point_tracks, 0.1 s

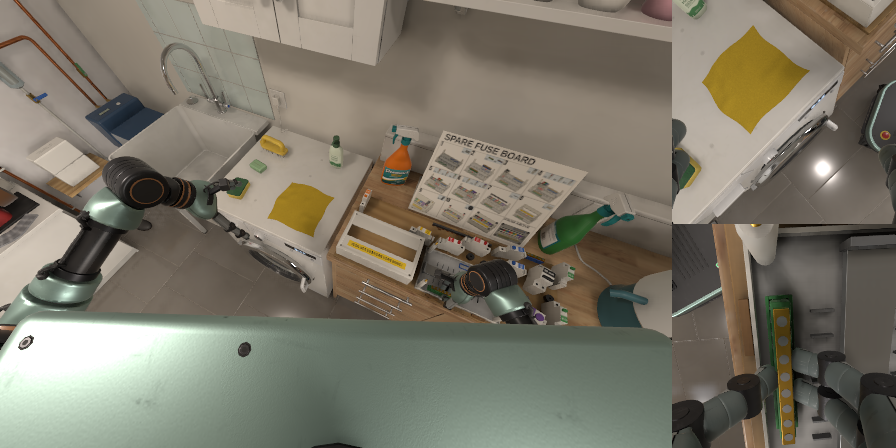R 348 220 709, 2 43 90, 44 -81 38, 5, tips 0 -11 143, 12 11 146, -12 11 146. L -259 -39 599, 33 13 93, 29 93 -24, 126, tips 0 75 145, 12 -74 147, -12 -74 147. Base. Camera 759, 0 -49 -87
0: (464.2, 285.6, 0.601)
1: (444.1, 296.3, 0.704)
2: (446.1, 288.8, 0.714)
3: (0.000, -0.011, 0.143)
4: (0.012, 0.011, 0.146)
5: (-0.012, 0.011, 0.146)
10: (197.3, 197.6, 0.487)
11: (243.3, 234.0, 0.582)
12: (233.0, 184.1, 0.616)
13: (0.000, 0.075, 0.145)
14: (0.012, -0.074, 0.147)
15: (-0.012, -0.074, 0.147)
base: (0.000, 0.000, 0.000)

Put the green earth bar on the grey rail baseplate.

0: (465.1, 285.0, 0.597)
1: (445.0, 295.1, 0.701)
2: (446.6, 289.2, 0.709)
3: (0.000, 0.017, 0.126)
4: (0.012, -0.013, 0.133)
5: (-0.012, -0.013, 0.133)
10: (197.4, 197.2, 0.487)
11: (243.4, 233.7, 0.581)
12: (233.1, 183.8, 0.616)
